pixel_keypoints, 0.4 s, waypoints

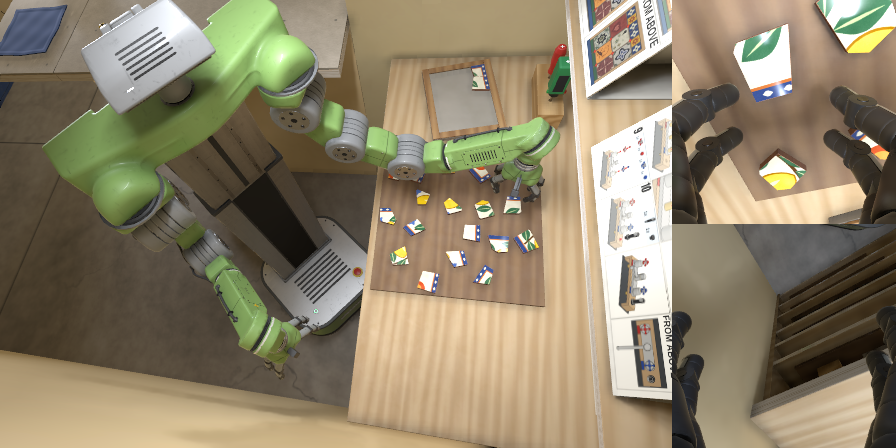R -110 319 1077, 18 38 91, 60 -78 21, 126, tips 18 -74 147, 18 74 147, -18 74 147, -18 -74 147. L 499 -99 1171, 18 37 91, -89 -34 32, 63, tips 18 40 147, 18 -40 147, -18 -40 147, -18 40 146. Base. Camera 2050, -18 -38 -91

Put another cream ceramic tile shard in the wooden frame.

R443673500439718500474647500 L688430489660457489695464491t500500500i500500500m500500500r500500500 B500500500
